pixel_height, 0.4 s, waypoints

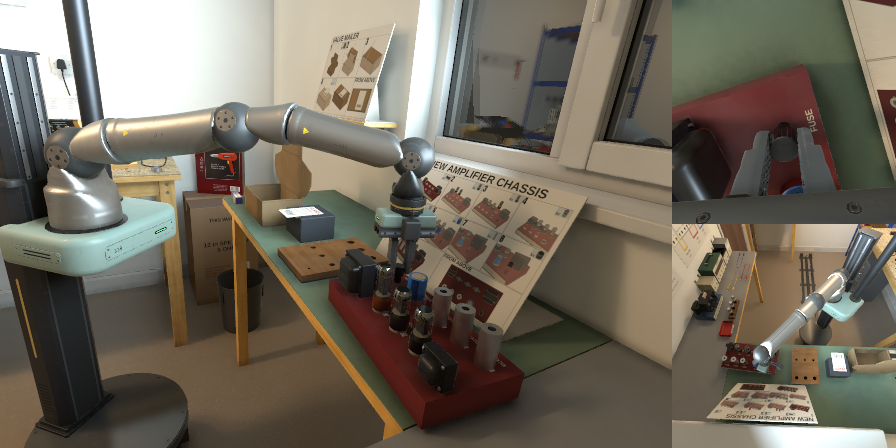R 149 327 694, 0 100 0, 99 0 15, 21. Base. Camera 411, 2 33 94, 100 -6 0

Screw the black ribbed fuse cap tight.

R398266084500511500498 B500500500
